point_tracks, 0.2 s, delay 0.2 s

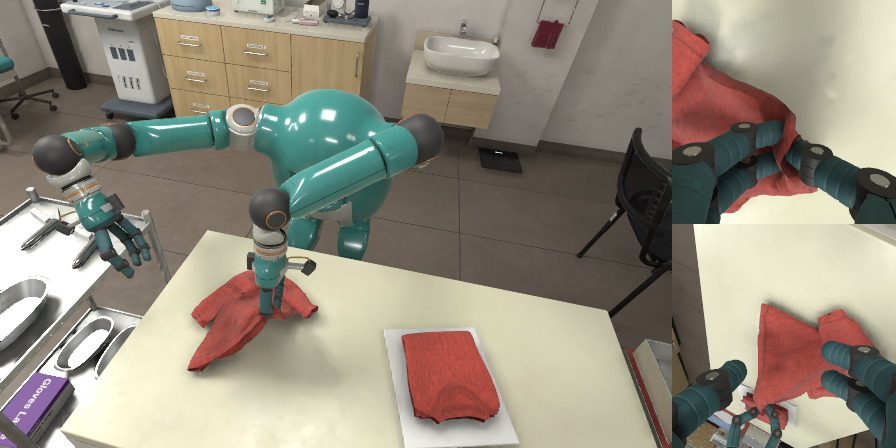R -397 76 782, 43 85 31, -13 -28 95, 53, tips 0 -35 146, 12 34 147, -12 34 147. L -131 169 791, -10 83 56, -7 55 -83, 0, tips 0 7 142, 12 -6 144, -12 -6 144. Base. Camera 1545, 5 -76 -64
0: (95.4, 209.3, 0.745)
1: (125.9, 269.1, 0.747)
2: (139.1, 255.3, 0.816)
3: (0.000, -0.035, 0.146)
4: (0.012, 0.034, 0.147)
5: (-0.012, 0.034, 0.147)
10: (269.4, 261.2, 0.724)
11: (268.1, 311.5, 0.782)
12: (270.2, 304.2, 0.799)
13: (0.000, 0.007, 0.142)
14: (0.012, -0.006, 0.144)
15: (-0.012, -0.006, 0.144)
base: (0.000, 0.000, 0.000)

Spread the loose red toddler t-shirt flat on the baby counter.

0: (95.6, 209.3, 0.745)
1: (125.9, 269.2, 0.747)
2: (139.2, 255.3, 0.817)
10: (281.1, 215.8, 0.706)
11: (271.8, 277.3, 0.739)
12: (274.1, 272.3, 0.758)
13: (0.000, -0.013, 0.131)
14: (0.012, 0.010, 0.136)
15: (-0.012, 0.010, 0.137)
